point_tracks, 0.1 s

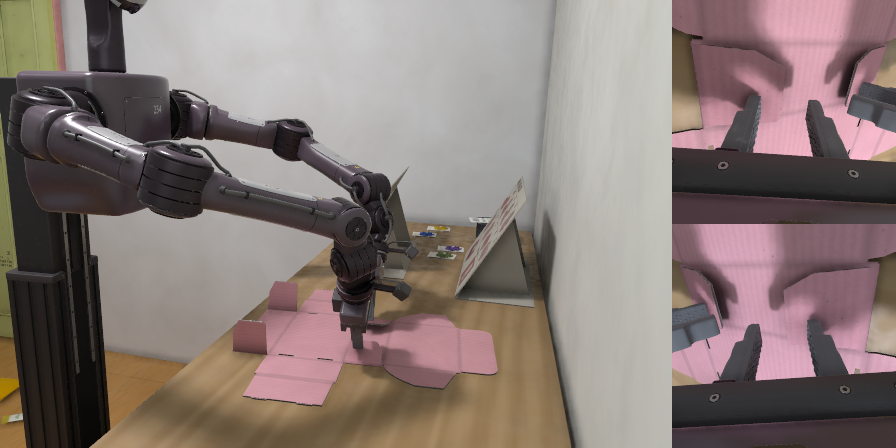R 47 217 1121, 8 75 66, -17 66 -73, 40. L 69 194 1221, -10 96 -26, -15 -28 -95, 40. Base. Camera 503, 2 -97 -23
0: (355.4, 291.8, 1.042)
1: (360.9, 320.1, 1.143)
2: (356.5, 344.5, 1.099)
10: (371.4, 258.6, 1.253)
11: (365.4, 310.8, 1.192)
12: (368.2, 314.3, 1.249)
base: (0.000, 0.000, 0.000)

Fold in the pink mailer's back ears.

0: (355.2, 295.6, 1.044)
1: (360.8, 322.8, 1.146)
2: (356.4, 347.4, 1.102)
10: (371.2, 262.2, 1.255)
11: (365.1, 314.3, 1.193)
12: (367.9, 318.0, 1.250)
